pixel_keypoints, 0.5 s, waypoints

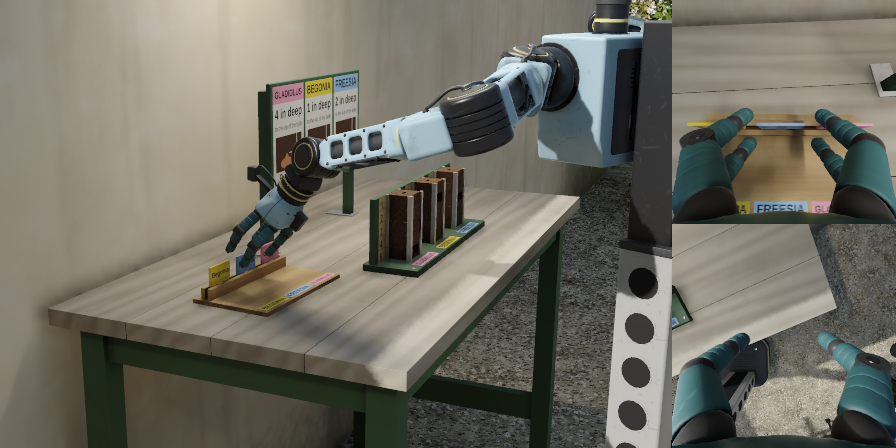R 575 -266 2202, -18 90 41, 73 -16 66, 70, tips 19 -43 131, 19 43 131, -19 92 115, -19 -92 115. L -150 43 1634, -54 69 47, 48 -21 85, 64, tips 18 40 131, 19 -40 131, -19 -40 131, -19 40 131. Base. Camera 498, 0 -97 -24

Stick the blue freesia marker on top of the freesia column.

R751262500727336501746332499t500500500i500500500m500500500r500501500 L453479499431540500404558497t500500500i500500500m500500500r500500500
